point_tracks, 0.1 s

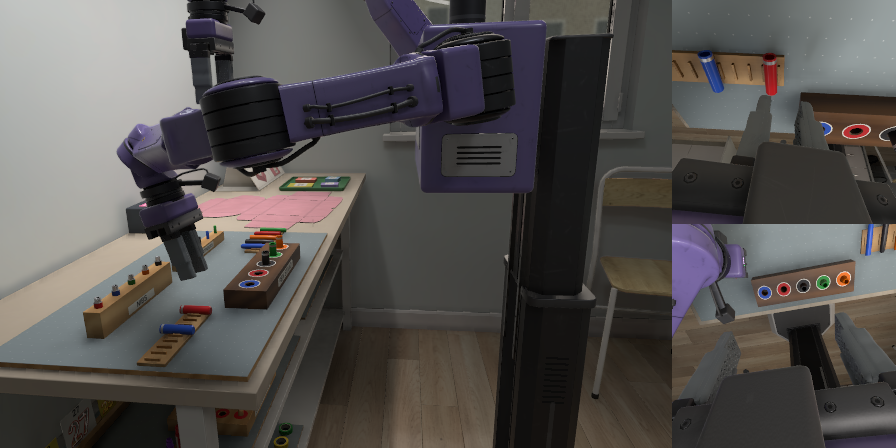R -213 -227 870, 2 96 27, 13 -27 96, 94. L -247 77 843, 30 94 17, 30 -27 92, 26. Base. Camera 1183, -3 -96 -26
0: (208.7, 22.9, 0.838)
1: (202.6, 95.9, 0.816)
2: (226.0, 94.8, 0.925)
10: (166.3, 201.8, 0.822)
11: (198.9, 263.1, 0.864)
12: (183.8, 272.5, 0.822)
base: (0.000, 0.000, 0.000)

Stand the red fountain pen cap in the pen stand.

0: (208.7, 23.0, 0.838)
1: (202.6, 95.9, 0.816)
2: (226.0, 94.8, 0.924)
10: (145.1, 214.2, 0.815)
11: (189.1, 270.9, 0.854)
12: (175.7, 280.7, 0.810)
